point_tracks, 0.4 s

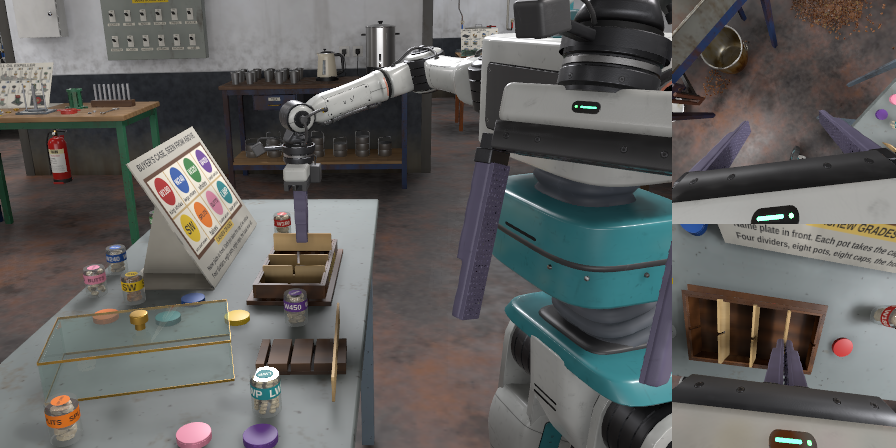R -73 26 1427, 3 95 32, 9 -32 94, 3. L 151 74 457, -18 98 10, -71 -20 68, 128. Base. Camera 539, -3 -95 -31
0: (299.0, 181.3, 1.388)
1: (300.6, 236.6, 1.416)
2: (302.1, 233.0, 1.437)
10: (589.4, 159.1, 0.446)
11: (462.6, 300.2, 0.508)
12: (663.4, 366.3, 0.407)
base: (0.000, 0.000, 0.000)

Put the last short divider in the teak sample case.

0: (299.1, 182.6, 1.390)
1: (300.8, 237.6, 1.418)
2: (302.1, 234.6, 1.437)
10: (589.3, 159.4, 0.446)
11: (462.5, 300.4, 0.507)
12: (663.3, 366.6, 0.407)
